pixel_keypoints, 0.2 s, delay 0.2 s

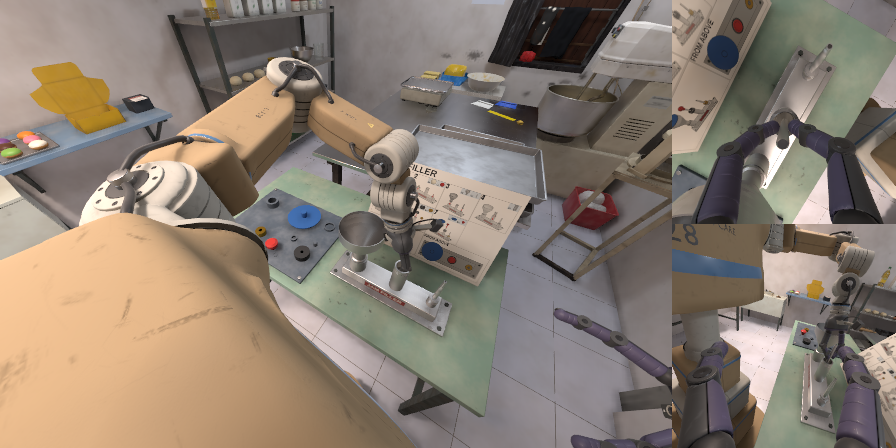R 309 192 288, -91 -18 37, 36 -78 51, 126, tips 0 -74 146, 0 74 147. L 178 96 582, 30 66 69, -3 73 -68, 9, tips 0 13 145, 0 -13 146. Base. Head 54 47. Camera 1438, 0 -69 -73

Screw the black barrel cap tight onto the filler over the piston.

R870791500 L562474415577546388565503468t500531500i500470500
